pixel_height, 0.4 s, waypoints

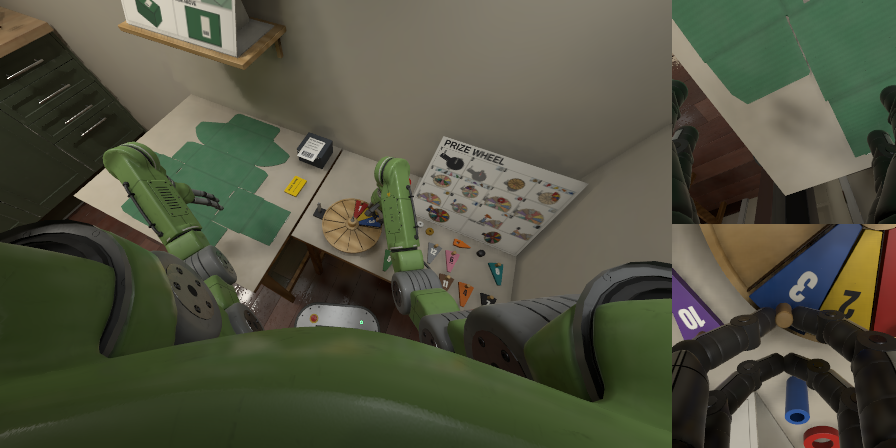R 169 735 384, 7 100 0, -69 5 72, 6, tips 19 -11 146, 18 12 146, -18 5 144, -18 -7 144. L -455 648 340, 0 100 0, 81 0 58, 126, tips 18 74 147, 18 -74 147, -18 -74 147, -18 74 147. Base. Camera 794, 0 90 43, 100 0 0

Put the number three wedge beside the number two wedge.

R381215052500500509494t500510495i500485493m500492495r500509496 L196214146500500500500 B500500500
